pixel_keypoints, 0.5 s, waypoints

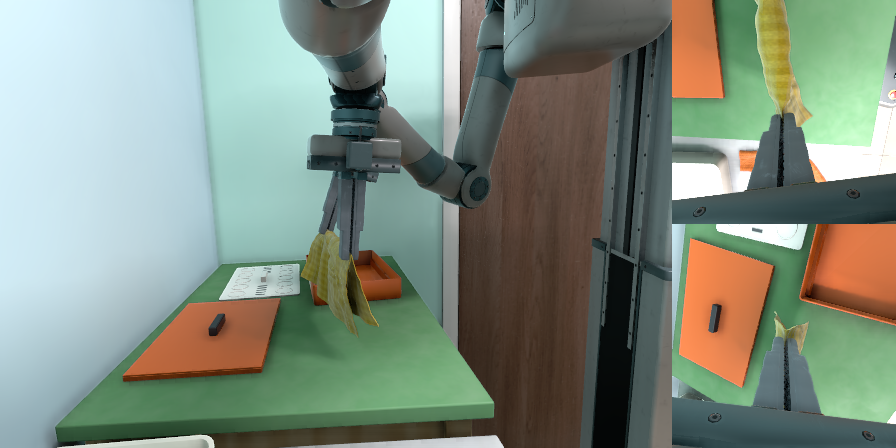R -19 10 778, -30 95 8, 93 27 24, 2. L 19 40 572, -4 99 15, 98 1 19, 2. Base. Camera 313, -4 -99 -16

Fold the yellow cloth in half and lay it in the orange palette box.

R502411656481481657488484654 L502404708503504699493503702 B500500500
